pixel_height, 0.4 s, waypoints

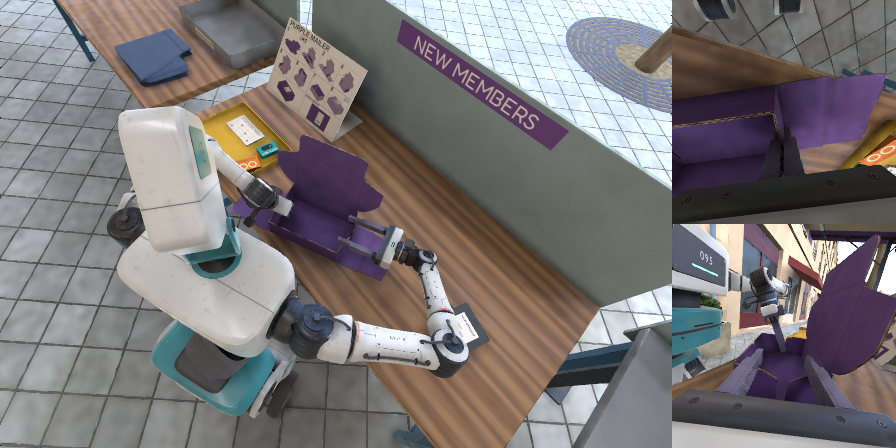R 121 894 495, -90 7 42, 42 0 91, 76. L -92 958 599, 18 91 38, -91 0 42, 2. Base. Camera 986, 8 86 50, 100 -10 0

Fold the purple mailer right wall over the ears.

R366235111511483462463 L281208025500500500498 B500500500
